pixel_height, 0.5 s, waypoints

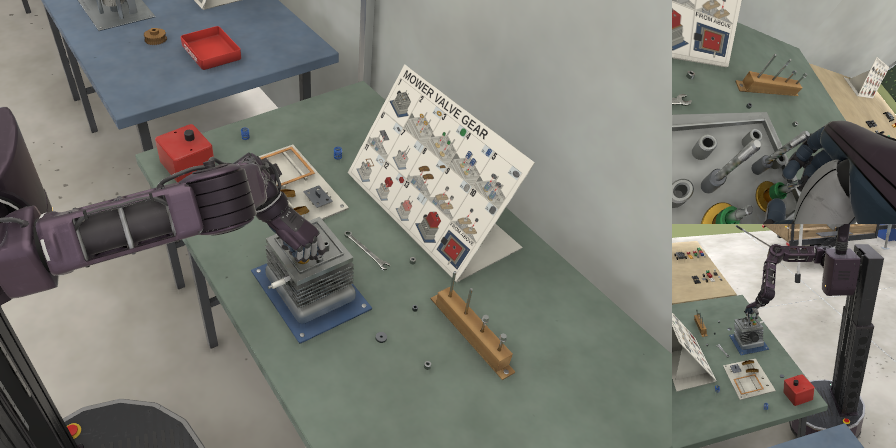R -55 937 863, 0 100 0, 91 0 -42, 12, tips 14 22 91, 15 56 92, 6 37 60, -8 35 51, -19 34 47. Base. Camera 1080, 1 70 71, 100 -1 0

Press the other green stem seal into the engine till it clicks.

R302257139500500500498t500502500i500500500m500500501r500499504l501499503 B500500500
